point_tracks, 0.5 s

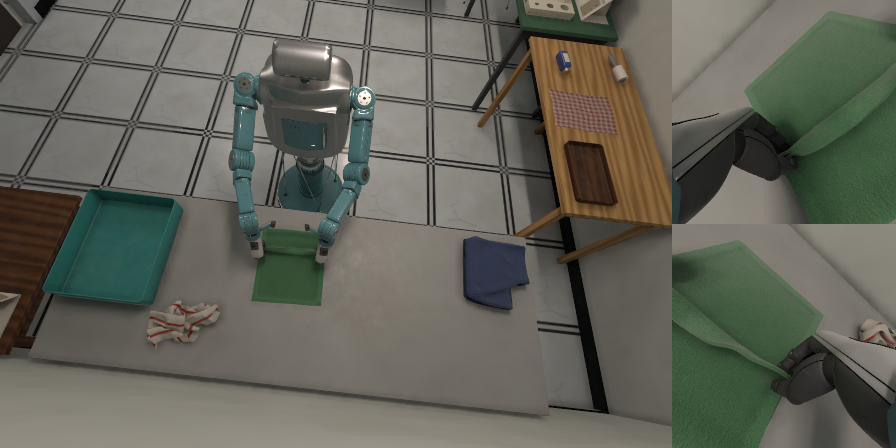R -322 114 1412, 5 9 99, -7 99 -9, 0, tips 16 40 123, 22 54 125, 5 53 124. L -71 135 1421, -10 7 99, 8 -99 8, 2, tips 16 -37 124, 20 -54 125, 5 -54 124. Base. Camera 2195, 6 -38 -92
0: (255.0, 248.2, 1.292)
1: (263.3, 246.2, 1.412)
2: (262.9, 250.7, 1.411)
3: (0.016, 0.040, 0.123)
4: (0.022, 0.054, 0.125)
5: (0.005, 0.053, 0.124)
10: (320.5, 253.5, 1.302)
11: (319.3, 250.5, 1.422)
12: (318.9, 255.3, 1.420)
13: (0.016, -0.037, 0.124)
14: (0.020, -0.054, 0.125)
15: (0.005, -0.054, 0.124)
base: (0.000, 0.000, 0.000)

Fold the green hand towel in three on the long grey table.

0: (255.5, 247.9, 1.293)
1: (263.3, 247.3, 1.413)
2: (262.8, 252.0, 1.410)
3: (0.015, 0.037, 0.124)
4: (0.021, 0.057, 0.125)
5: (0.005, 0.058, 0.125)
10: (320.6, 253.2, 1.302)
11: (319.3, 251.5, 1.422)
12: (318.9, 255.9, 1.420)
13: (0.015, -0.037, 0.124)
14: (0.021, -0.057, 0.125)
15: (0.005, -0.058, 0.126)
